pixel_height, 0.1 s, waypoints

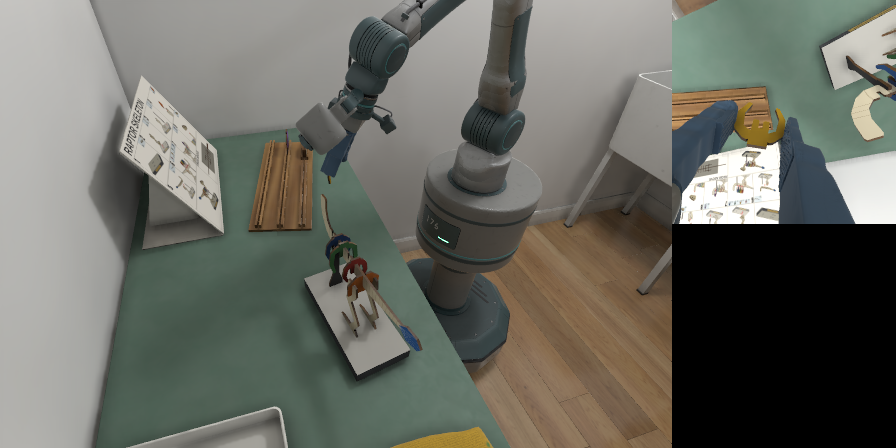R -11 429 657, -33 94 0, -31 -11 -95, 51. Camera 649, 0 66 75, 100 0 0

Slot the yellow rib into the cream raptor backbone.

R348176235500526500497
